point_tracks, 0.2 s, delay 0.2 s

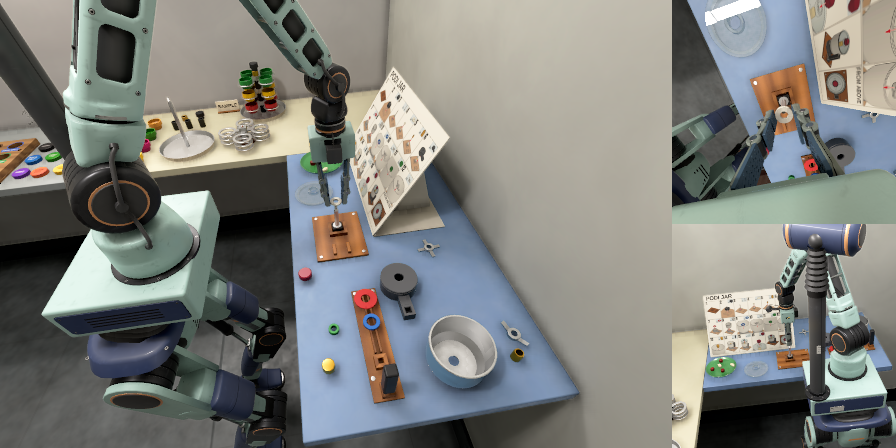R -1 -70 792, 6 71 70, 99 -14 6, 29. Base. Camera 1435, -5 -71 -70
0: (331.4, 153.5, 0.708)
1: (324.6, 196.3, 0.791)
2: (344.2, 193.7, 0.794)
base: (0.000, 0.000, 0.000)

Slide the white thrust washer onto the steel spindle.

0: (331.5, 161.8, 0.723)
1: (325.5, 202.9, 0.806)
2: (343.4, 200.5, 0.808)
